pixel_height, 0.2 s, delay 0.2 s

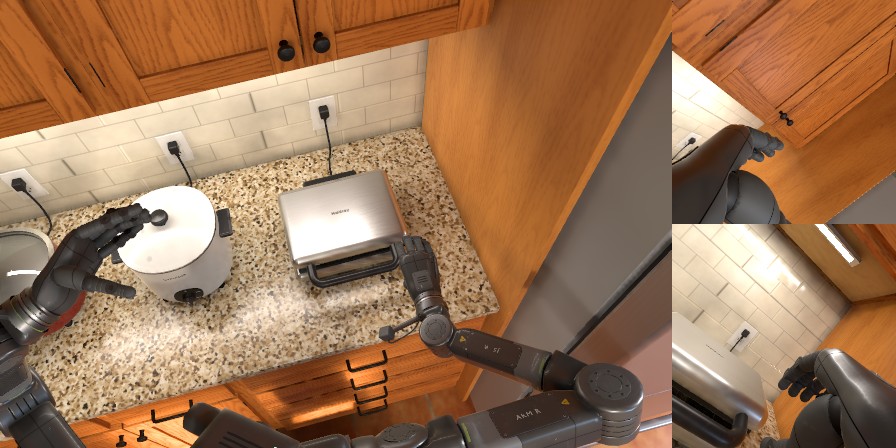R 65 1062 543, -11 72 69, -18 -70 70, 53, tips 15 13 124, 21 81 125, 4 81 126, -13 82 121, -28 84 109. L -326 590 331, 100 -8 5, 6 11 -99, 96, tips 15 12 123, 21 -106 124, 4 -106 125, -13 -107 122, -28 -104 102. Camera 1232, -7 85 52, 100 9 0

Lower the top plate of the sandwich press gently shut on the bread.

R421248203500500500507t500497500i500504500m500503500r500503500l500502500 L130250642
